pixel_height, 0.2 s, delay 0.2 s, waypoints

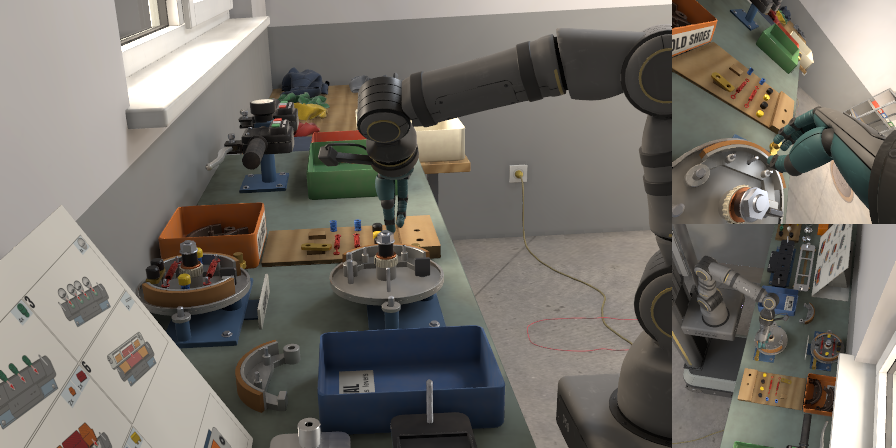R 62 362 1007, -2 100 3, 27 -2 96, 16, tips 12 25 105, 20 54 106, 5 54 105. Base. Camera 463, -2 34 94, 100 5 0

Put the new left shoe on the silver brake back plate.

R364214130499465499501t500500500i500500500m500500500 B500500500
